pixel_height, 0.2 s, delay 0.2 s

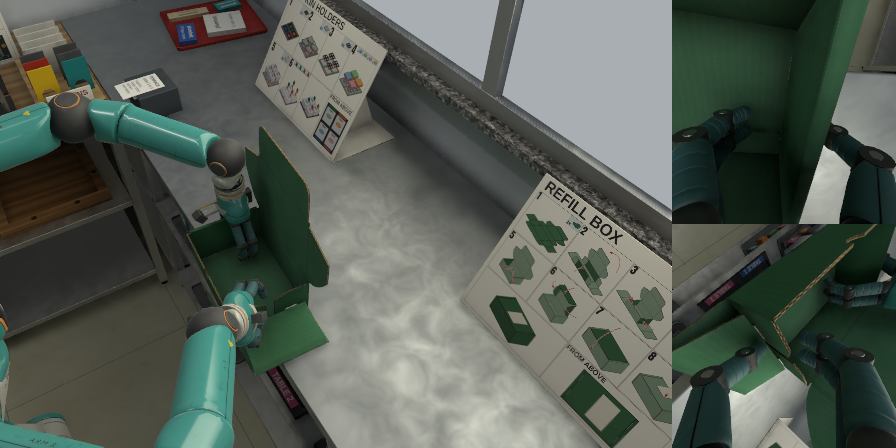R -147 877 635, 14 71 69, -11 -68 73, 35, tips 0 -28 146, 12 24 147, -12 24 147. L -216 926 852, -5 100 5, -54 -7 84, 72, tips 0 45 145, 12 -44 146, -12 -45 146. Base. Camera 948, 0 72 70, 100 0 0

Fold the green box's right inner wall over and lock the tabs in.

R254302064464472506512t500494499i500505500m500506500 L235242009502500504505t500500500i500499501m500492502 B500500500
